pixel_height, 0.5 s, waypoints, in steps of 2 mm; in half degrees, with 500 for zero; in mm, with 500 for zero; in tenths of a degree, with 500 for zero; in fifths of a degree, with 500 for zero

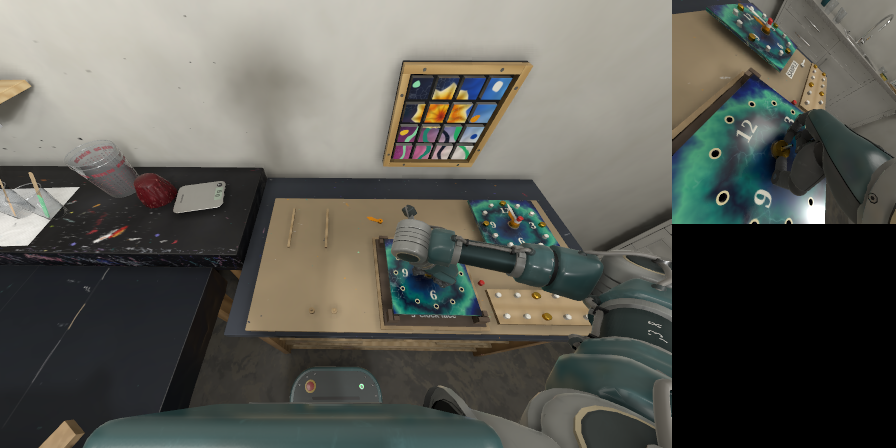R 255 585 250, -1 100 0, 100 1 -3, 13, tips 17 28 107, 18 66 108, 6 46 62, -10 43 56, -23 42 51. Base. Head 0 54. Camera 1441, 0 81 59, 100 0 0

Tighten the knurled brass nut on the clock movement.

R429273428500399500507t500495500i500505500m500499502r500499502l501500500 B500500500 E500500
